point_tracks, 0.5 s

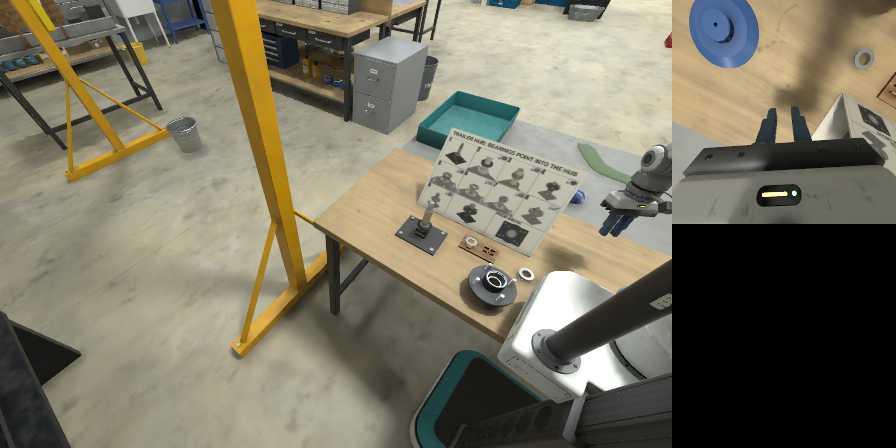R 797 22 814, -1 78 62, -99 -7 7, 20. Base. Camera 793, -1 -66 -75
0: (637.0, 195.7, 0.739)
1: (616.3, 230.9, 0.813)
2: (601.5, 229.9, 0.816)
base: (0.000, 0.000, 0.000)

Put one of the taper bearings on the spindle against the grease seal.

0: (629.3, 193.2, 0.792)
1: (608.5, 222.7, 0.877)
2: (597.9, 225.3, 0.871)
